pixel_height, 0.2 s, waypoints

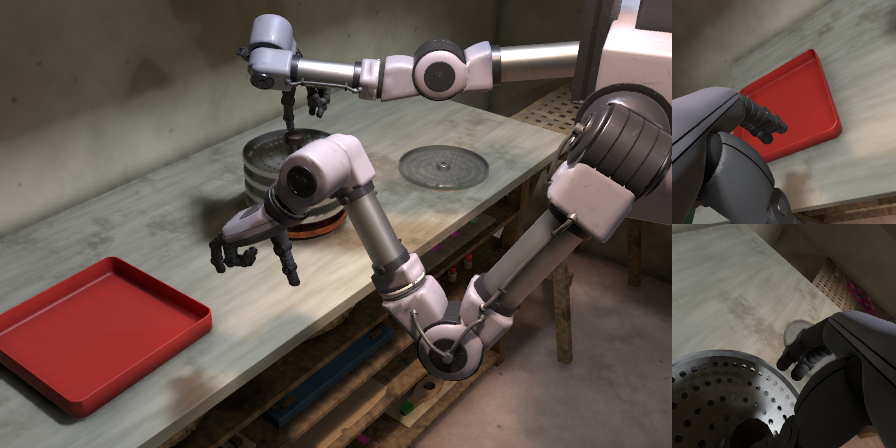R -71 639 1463, 0 100 0, 60 0 80, 67, tips 15 6 125, 24 88 125, 5 88 125, -11 40 66, -27 38 60. L -122 665 949, 0 100 0, 92 0 -38, 96, tips 15 12 123, 26 -105 124, 5 -106 125, -11 -40 66, -27 -38 60. Base. Camera 866, 0 52 85, 100 1 0

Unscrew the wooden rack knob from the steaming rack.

R302116227500500500501t500499500i500500500m500500500r500500500l500500500 L258269200500500500500t500500500r500500500l500500500 B498510522
